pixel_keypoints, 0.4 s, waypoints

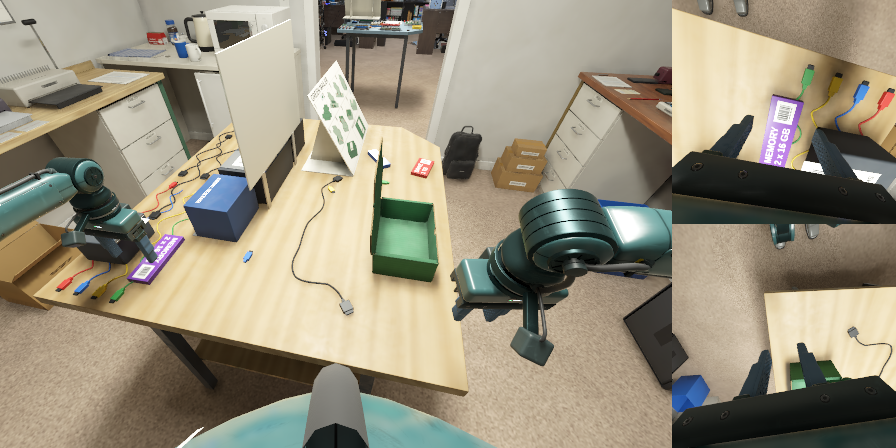R 208 133 425, 0 60 80, -100 -2 2, 36. L -460 68 642, 0 73 68, -98 -12 13, 82. Base. Head 0 43. Camera 560, 0 -73 -68

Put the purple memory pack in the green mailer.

R676575500 L284514566290561557328570559 B500500500
